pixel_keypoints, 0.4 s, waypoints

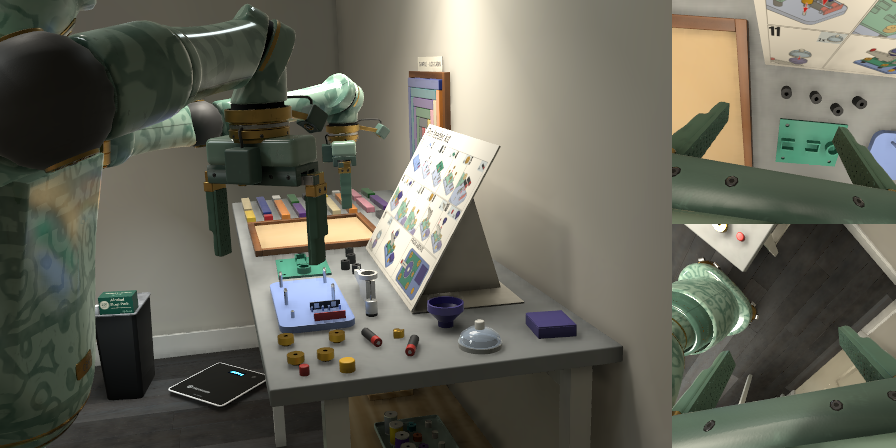R -74 26 789, 5 97 22, 89 6 -46, 110. L 21 -56 1524, 5 97 22, 1 22 -98, 110. Base. Camera 414, -5 -97 -22

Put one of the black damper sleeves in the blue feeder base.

R424370500 L508420509511511523511496497
